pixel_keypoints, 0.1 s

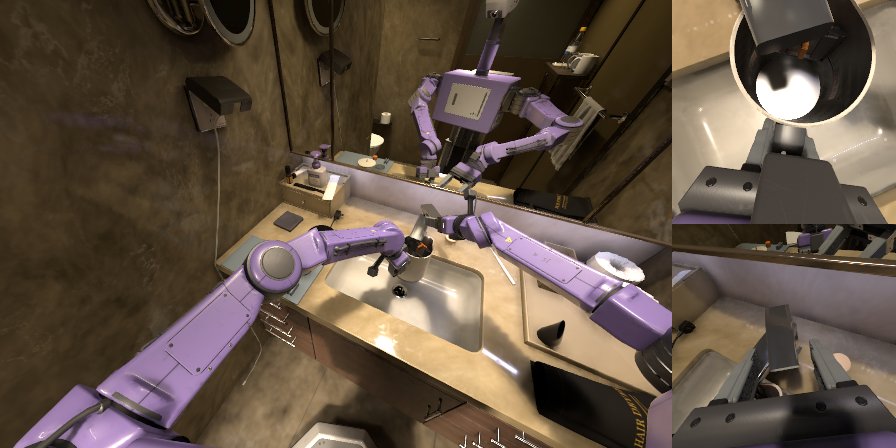R 349 -13 759, -10 -14 99, 99 -8 9, 65. L 211 143 768, 35 52 78, 52 59 -62, 29. Base. Head 7 43. Camera 1472, 0 -73 -68

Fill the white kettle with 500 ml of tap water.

R624500499594493502607491497 L555539498562563510558557487 B500500500 E499500
